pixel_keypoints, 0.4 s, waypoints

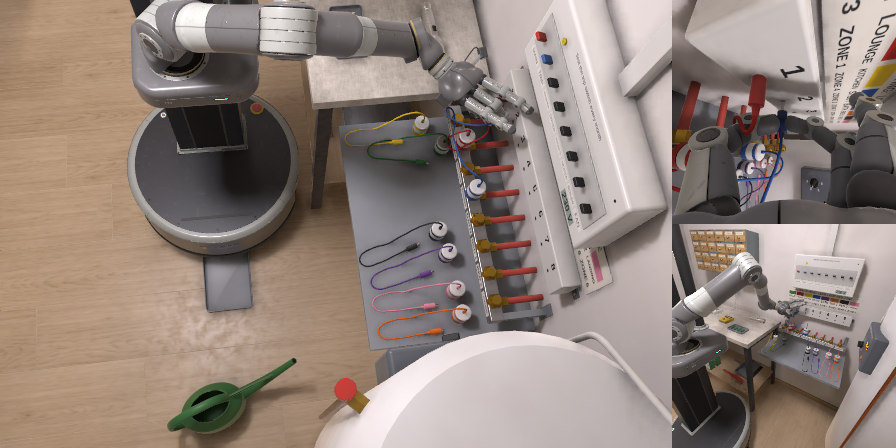R 384 -239 1515, 76 64 13, 11 7 -99, 6, tips 0 -18 158, 30 94 177, 0 11 161, -30 104 173. Base. Camera 1597, 6 -31 -95

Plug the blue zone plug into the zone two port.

R629294501665346498668344503t500520487i500500500m500468476r500504497
